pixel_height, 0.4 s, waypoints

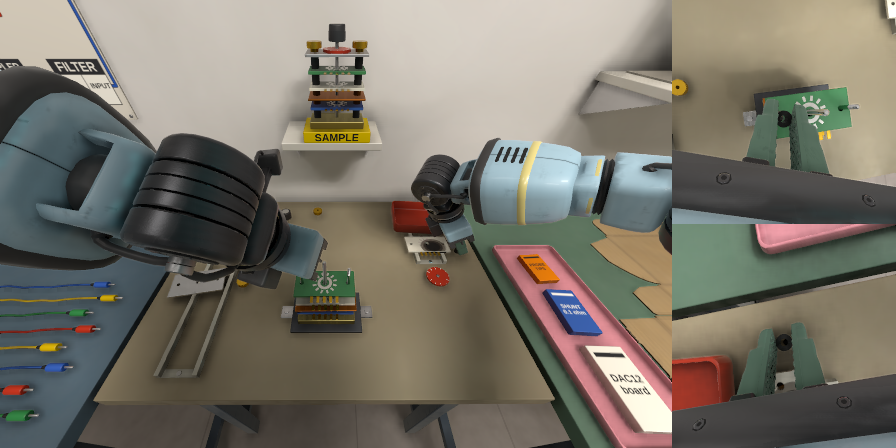R 290 421 379, 51 86 0, 2 -1 -100, 15. L -55 283 226, 17 87 47, 94 0 -34, 12. Base. Head 0 43. Camera 442, 0 68 73, 100 0 0

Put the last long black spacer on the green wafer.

R459245021500500500485 L299268137500499500488 B500500500 E500500
